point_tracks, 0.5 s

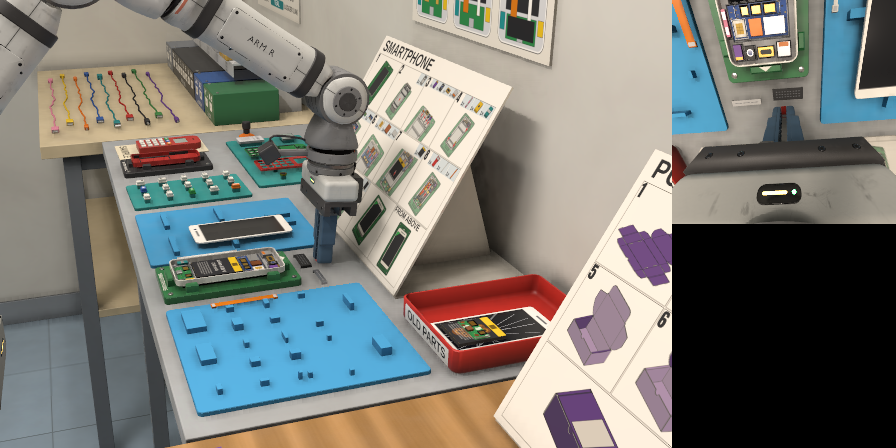R -19 40 1202, -9 94 33, -32 -34 88, 7. Base. Camera 492, 0 -93 -37
0: (329.1, 169.6, 1.162)
1: (324.8, 254.8, 1.190)
2: (319.0, 247.7, 1.214)
base: (0.000, 0.000, 0.000)

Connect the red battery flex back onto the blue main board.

0: (297.3, 139.3, 1.124)
1: (293.5, 227.7, 1.154)
2: (288.7, 221.6, 1.175)
